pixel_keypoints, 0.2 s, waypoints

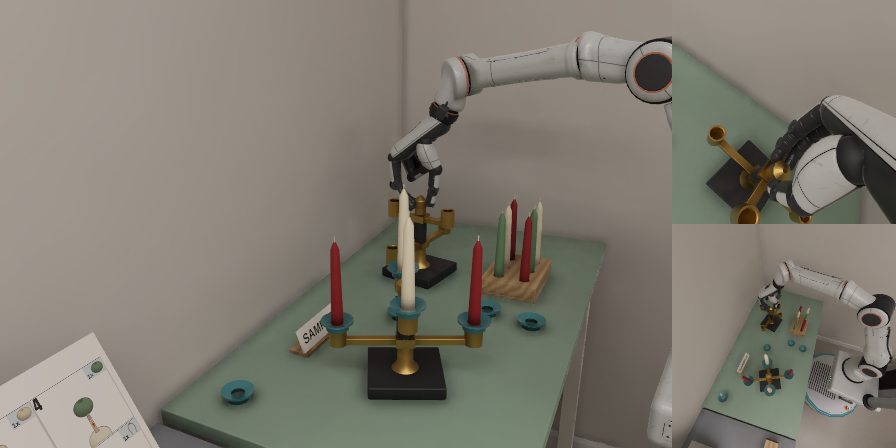R 193 -55 1411, 20 95 25, -86 5 51, 21, tips 21 43 176, 34 85 178, 9 86 178, -14 59 81, -31 59 74. Base. Camera 627, -3 -94 -34

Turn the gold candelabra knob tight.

R575387502586464499578464498t503518495i499491497m500490496r499501499l500501498 B500500500
